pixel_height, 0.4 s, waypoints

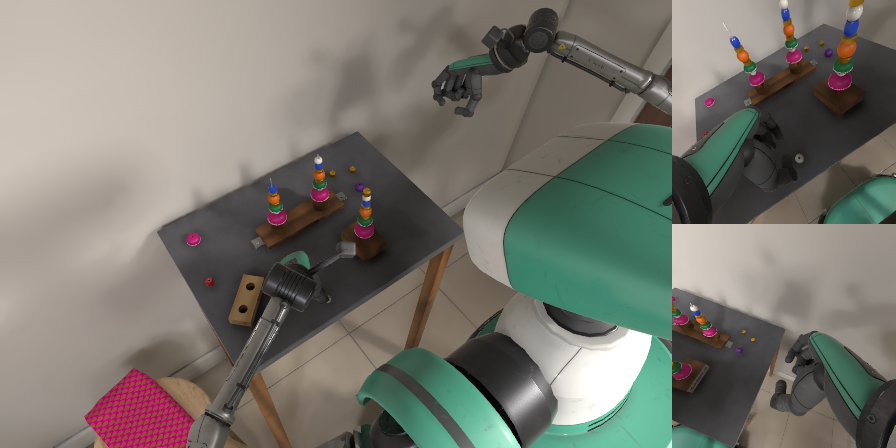R 224 633 750, -26 90 -34, -58 14 80, 17, tips 17 24 106, 17 69 108, 7 44 74, -10 40 66, -21 39 60. L -43 797 437, 33 94 3, 44 -12 -89, 13, tips 18 -27 106, 17 -67 108, 6 -43 74, -10 -40 66, -21 -39 60. Base. Camera 841, -1 81 59, 100 1 0

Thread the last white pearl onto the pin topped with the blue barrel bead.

R447111208500500500499t500500500i499500500m500500500r500500500l500500500 L323295021500501500501t500500500i500500501m500500500r500500500l500500500 B500500500
